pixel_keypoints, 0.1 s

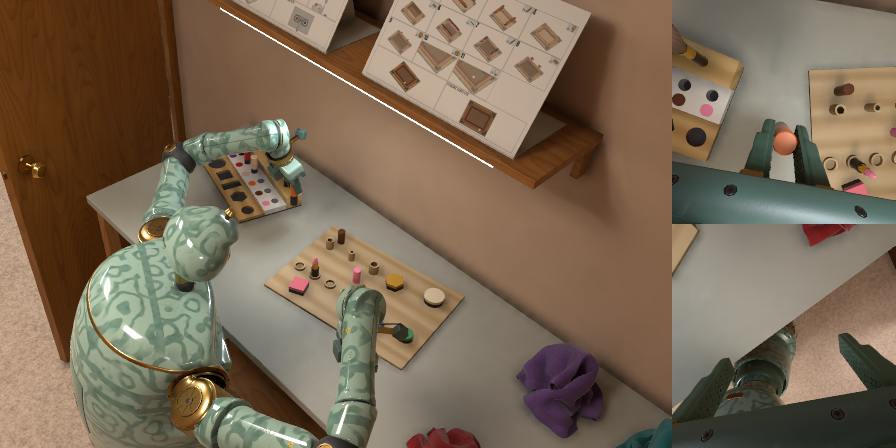R 36 311 1486, -5 75 66, 33 64 -69, 110. L -113 -101 1980, 22 58 78, 60 55 -58, 20. Base. Camera 1413, 5 -75 -66

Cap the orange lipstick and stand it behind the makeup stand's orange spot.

R521669500 L437383518452427521448422514 B500500500
